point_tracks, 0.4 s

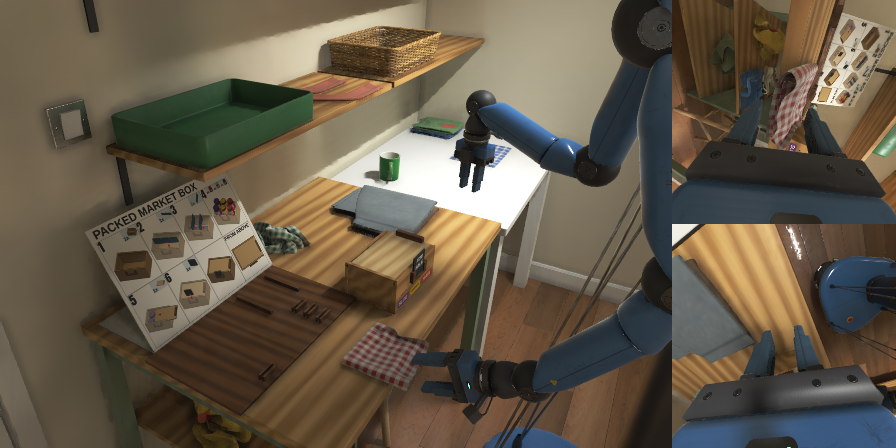R 369 -108 1460, -1 88 48, 68 36 -64, 30. L 183 310 1105, -79 10 60, -32 -91 -27, 60. Base. Camera 815, 0 -88 -48
0: (474.8, 142.4, 1.402)
1: (461.5, 181.0, 1.475)
2: (476.6, 186.6, 1.444)
10: (478.1, 376.2, 1.033)
11: (417.7, 356.0, 1.094)
12: (428.3, 387.8, 1.116)
base: (0.000, 0.000, 0.000)

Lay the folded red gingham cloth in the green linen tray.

0: (474.6, 142.4, 1.402)
1: (461.3, 181.1, 1.476)
2: (476.5, 186.7, 1.444)
10: (478.2, 385.9, 1.043)
11: (418.9, 359.6, 1.096)
12: (425.2, 390.5, 1.124)
